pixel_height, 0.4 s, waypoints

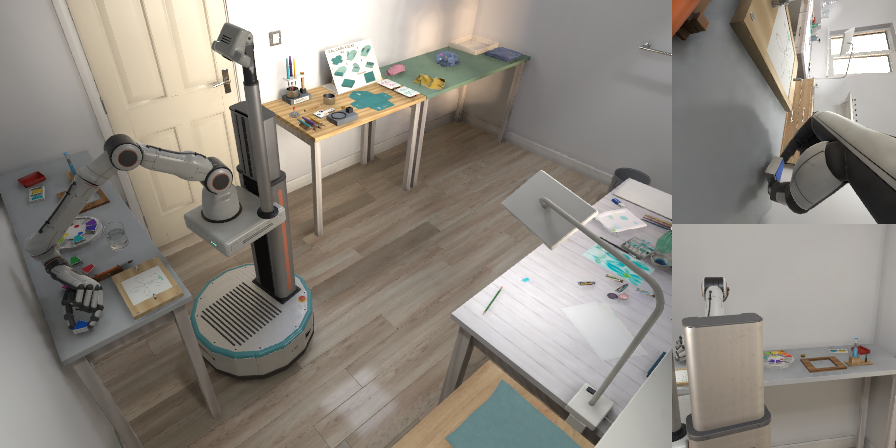R -836 1162 902, 5 65 -76, 100 -2 5, 21, tips 22 35 176, 21 94 178, 9 62 94, -14 58 83, -30 58 75. Base. Camera 1196, 0 64 77, 100 0 0

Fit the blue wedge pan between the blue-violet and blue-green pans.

R078304068500540500487t500506499i501493499m500502496r499502497l500502497 B500500500
